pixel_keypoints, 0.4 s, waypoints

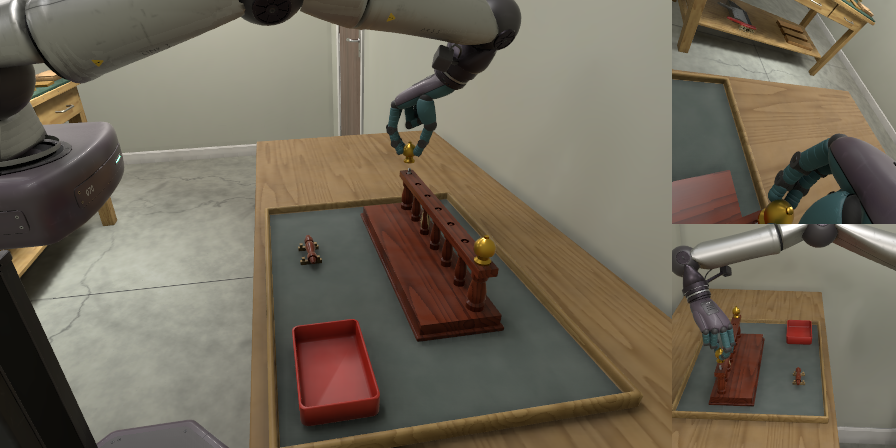R 136 -139 772, 2 88 48, -79 -28 54, 17, tips 16 32 123, 24 63 125, 6 65 125, -10 43 56, -22 42 51. Base. Camera 1265, -2 -88 -48

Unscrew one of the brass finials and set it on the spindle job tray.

R568284499568389500562384497t502520493i498491497m500489496r500500500l501500500
